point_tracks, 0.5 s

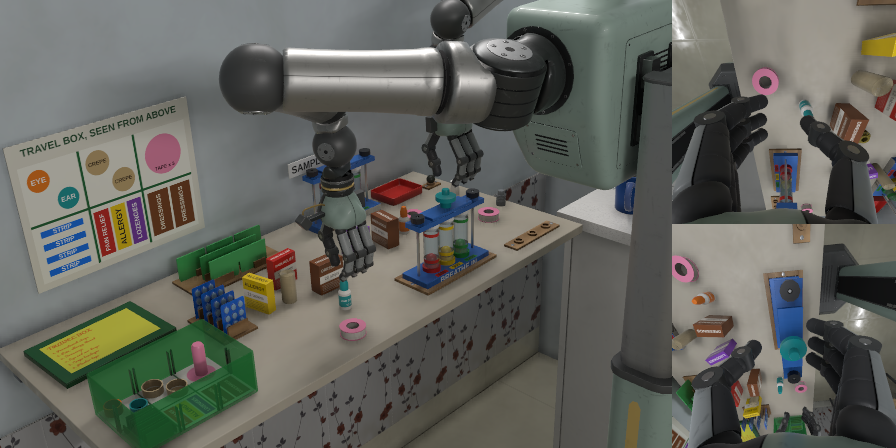R 233 -105 1718, 10 92 39, 66 23 -71, 54, tips 0 -36 145, 23 34 146, 0 36 146, -23 34 146. L 15 73 1554, 7 90 43, -60 -30 74, 39, tips 0 28 145, 23 -27 146, 0 -28 146, -23 -27 147. Base. Camera 1759, -6 -90 -42
0: (446.6, 114.6, 1.671)
1: (435.6, 168.1, 1.744)
2: (463.1, 174.9, 1.691)
3: (0.000, -0.036, 0.145)
4: (0.023, 0.034, 0.146)
5: (0.000, 0.036, 0.146)
6: (-0.023, 0.034, 0.146)
10: (338.3, 203.5, 1.503)
11: (333.6, 257.3, 1.576)
12: (352.8, 268.0, 1.532)
13: (0.000, 0.028, 0.145)
14: (0.023, -0.027, 0.146)
15: (0.000, -0.028, 0.146)
16: (-0.023, -0.027, 0.147)
base: (0.000, 0.000, 0.000)

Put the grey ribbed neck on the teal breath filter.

0: (470.7, 108.9, 1.791)
1: (459.7, 159.3, 1.863)
2: (485.8, 165.3, 1.811)
5: (0.000, 0.035, 0.146)
6: (-0.023, 0.033, 0.146)
10: (339.4, 202.9, 1.504)
11: (334.2, 256.9, 1.577)
12: (353.4, 267.6, 1.534)
13: (0.000, 0.029, 0.145)
14: (0.023, -0.027, 0.147)
